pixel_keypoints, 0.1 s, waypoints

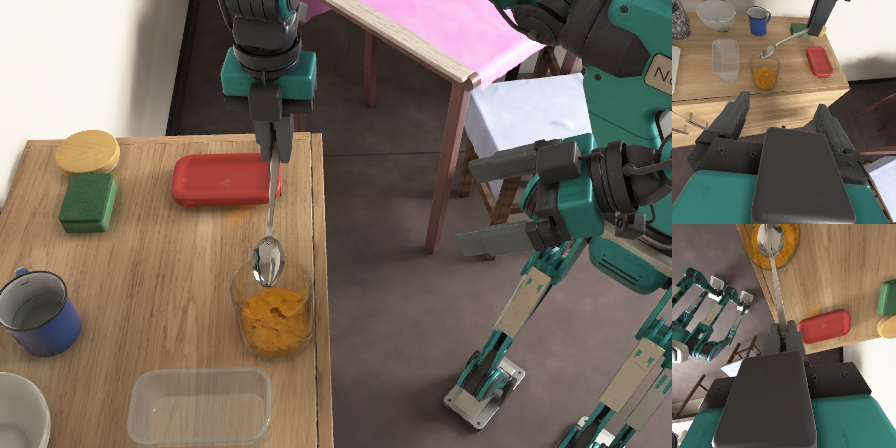R -71 -91 783, 0 66 75, -100 -7 5, 12. L 149 -20 690, -82 16 55, 26 -75 61, 93. Camera 777, 0 -62 -78

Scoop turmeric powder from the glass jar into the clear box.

R431284498448400506432398505 L756437500
